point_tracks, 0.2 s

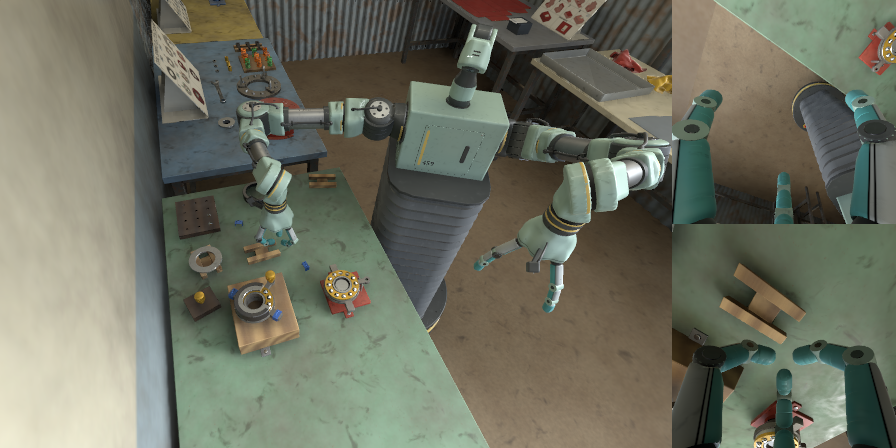R -171 50 1087, -7 65 75, 88 -32 36, 22, tips 0 -19 133, 16 10 133, -16 10 133. L 374 97 744, -7 65 75, -99 -16 4, 142, tips 0 82 147, 71 -41 147, -71 -41 147. Base. Camera 928, 7 -65 -75
0: (275.2, 212.7, 0.996)
1: (270.7, 242.4, 1.079)
2: (283.9, 237.6, 1.094)
3: (0.000, -0.019, 0.133)
4: (0.016, 0.010, 0.133)
5: (-0.016, 0.010, 0.133)
10: (549.3, 233.5, 0.654)
11: (479.0, 264.2, 0.748)
12: (559.2, 277.1, 0.741)
13: (0.000, 0.082, 0.147)
14: (0.071, -0.041, 0.147)
15: (-0.071, -0.041, 0.147)
base: (0.000, 0.000, 0.000)

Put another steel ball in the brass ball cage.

0: (252.7, 203.5, 1.020)
1: (250.0, 233.0, 1.103)
2: (263.3, 228.9, 1.117)
4: (0.016, 0.009, 0.133)
10: (549.4, 233.5, 0.654)
11: (479.1, 264.2, 0.747)
12: (559.3, 277.2, 0.741)
